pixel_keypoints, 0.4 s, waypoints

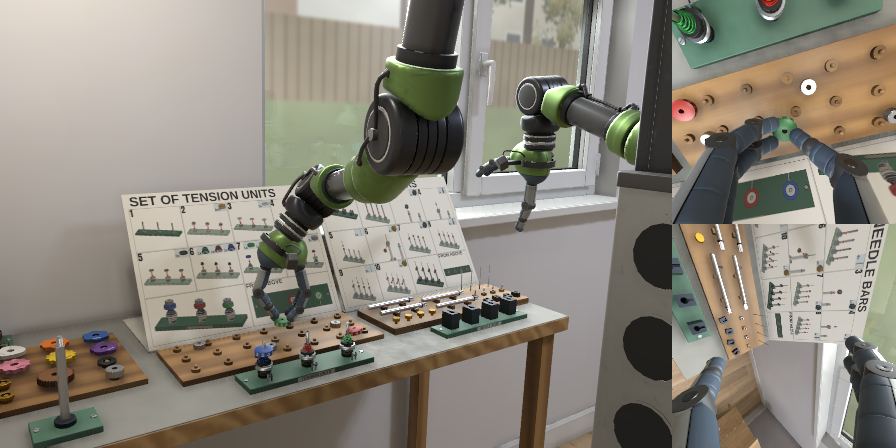R 355 -58 1242, -29 58 76, -39 -80 46, 126, tips 0 -75 146, 12 74 147, -12 74 147. L -99 162 1078, -2 98 19, -98 2 -22, 11, tips 0 15 146, 12 -14 147, -12 -13 147. Base. Camera 423, 2 -98 -19

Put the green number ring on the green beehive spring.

R694403500i500500500m500500500 L491514445484614448495614446t500491496i500509497m500507497 B500500500
